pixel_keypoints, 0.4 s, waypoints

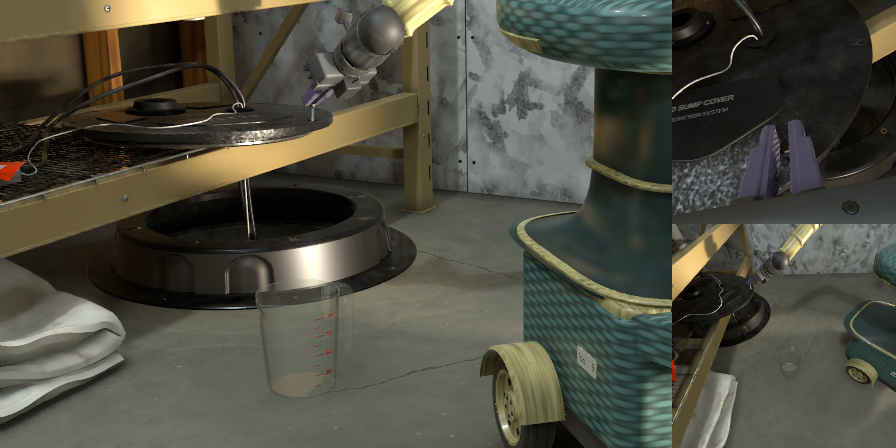R -41 -220 1932, -51 39 77, 79 -14 60, 10. Camera 640, -4 -97 -26

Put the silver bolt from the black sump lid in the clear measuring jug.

R510230478469285480478284477
